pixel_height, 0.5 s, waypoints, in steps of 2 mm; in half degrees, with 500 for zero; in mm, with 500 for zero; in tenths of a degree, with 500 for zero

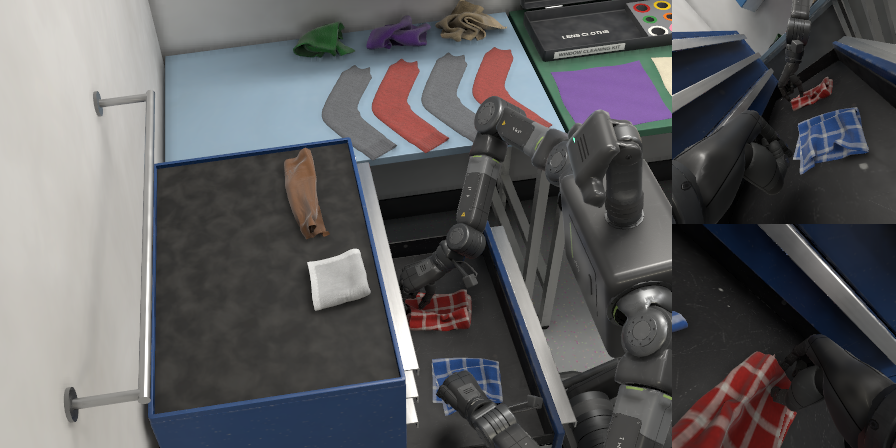R 85 1688 1349, -14 99 -3, -96 -15 -22, 16, tips 15 25 125, 15 68 126, 7 43 74, -10 40 66, -21 39 59. L 166 1633 1048, -14 93 34, 37 37 -85, 0, tips 21 -44 81, 17 -47 124, 6 -44 74, -10 -40 66, -22 -39 60. Base. Camera 2286, -4 72 70, 100 6 0

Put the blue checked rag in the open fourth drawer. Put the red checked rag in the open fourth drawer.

R406304301497500511501t501499500i500500500m500500500r500500500l500500500 L458396327t500499499i500499501m500500500r500500500l500500500 B500500500
